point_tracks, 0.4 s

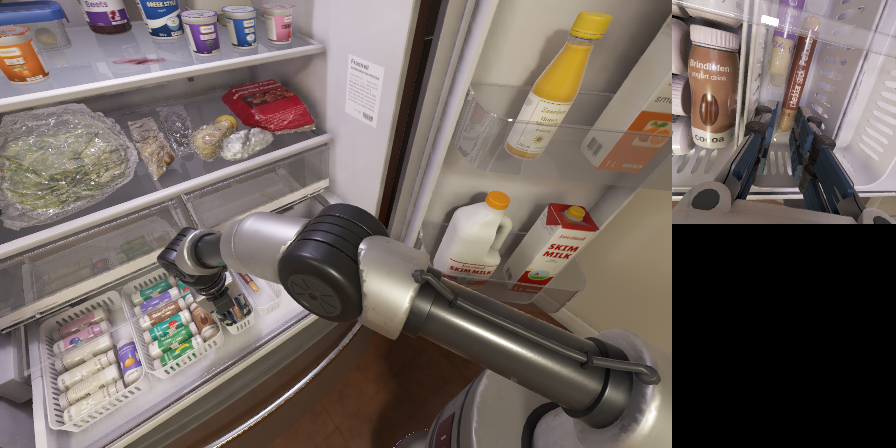R -238 215 729, 8 63 77, 81 -49 31, 23. Camera 706, 4 -70 -71
0: (216.9, 289.3, 0.637)
1: (227.8, 317.5, 0.723)
2: (244.0, 307.3, 0.736)

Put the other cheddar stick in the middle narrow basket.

0: (216.8, 289.3, 0.637)
1: (229.8, 316.3, 0.724)
2: (242.1, 308.5, 0.734)
